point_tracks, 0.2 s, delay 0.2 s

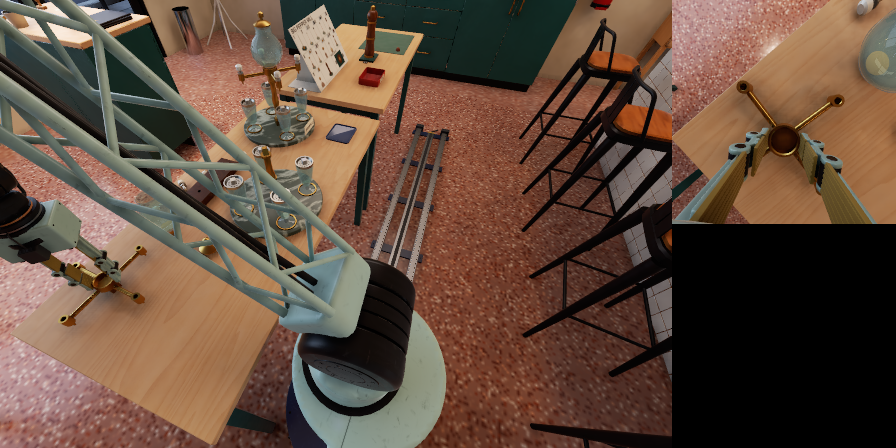R -628 141 737, 0 62 78, 93 -29 23, 53. Base. Camera 727, 0 -62 -78
0: (64.0, 251.4, 0.644)
1: (82.9, 280.6, 0.729)
2: (113.9, 271.4, 0.746)
base: (0.000, 0.000, 0.000)

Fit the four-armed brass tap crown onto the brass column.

0: (49.5, 240.2, 0.610)
1: (73.6, 271.3, 0.697)
2: (101.5, 263.6, 0.711)
